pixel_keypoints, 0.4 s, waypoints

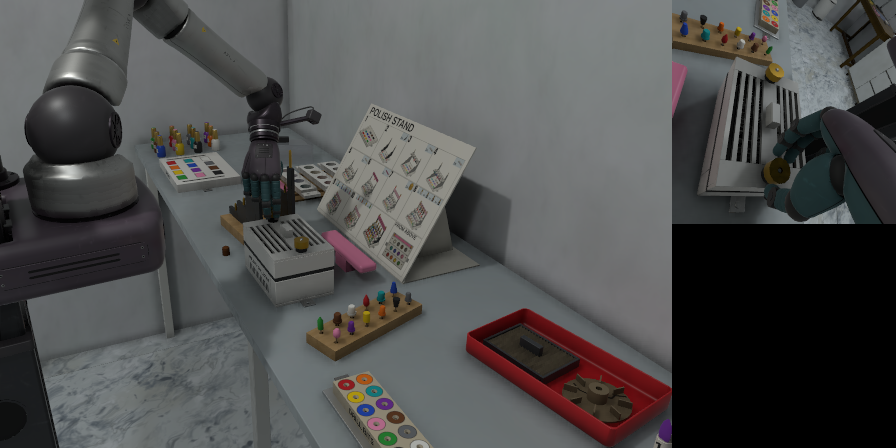R -130 -31 1241, -1 91 41, 4 41 -91, 30, tips 15 24 124, 24 69 125, 7 69 125, -10 41 65, -21 39 59. Base. Camera 599, 1 -92 -40

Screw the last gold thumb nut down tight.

R434392500425473491447480509t499500500i500499500m500500500r500500500l501500500 B500500500
